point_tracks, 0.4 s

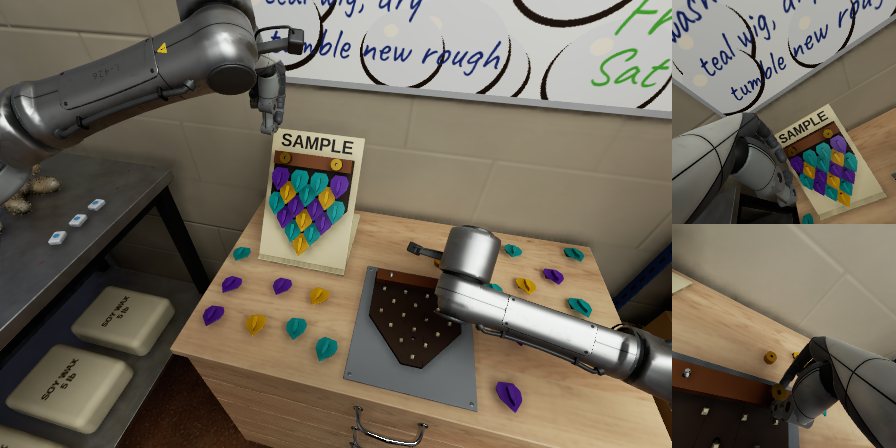R 248 124 722, -1 72 69, 52 -59 62, 10, tips 15 32 134, 17 68 134, 7 48 68, -11 46 60. L -105 -170 570, 0 72 69, -9 69 -72, 5, tips 17 -35 122, 19 -66 124, 7 -47 80, -11 -44 71. Base. Camera 635, 0 -72 -69
0: (463.1, 242.0, 0.639)
1: (445.8, 284.3, 0.713)
2: (450.1, 274.7, 0.732)
3: (0.015, 0.032, 0.134)
4: (0.017, 0.068, 0.134)
5: (0.007, 0.048, 0.068)
6: (-0.011, 0.046, 0.060)
10: (264.1, 49.6, 0.487)
11: (272.7, 128.3, 0.561)
12: (276.0, 121.5, 0.579)
13: (0.017, -0.035, 0.122)
14: (0.019, -0.066, 0.124)
15: (0.007, -0.047, 0.080)
16: (-0.011, -0.044, 0.071)
base: (0.000, 0.000, 0.000)

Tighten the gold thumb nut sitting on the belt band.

0: (461.6, 240.6, 0.642)
1: (445.4, 283.5, 0.714)
2: (448.7, 273.0, 0.735)
3: (0.015, 0.031, 0.134)
4: (0.017, 0.069, 0.134)
10: (264.2, 49.7, 0.488)
11: (272.9, 128.3, 0.562)
12: (276.1, 121.5, 0.579)
15: (0.007, -0.047, 0.081)
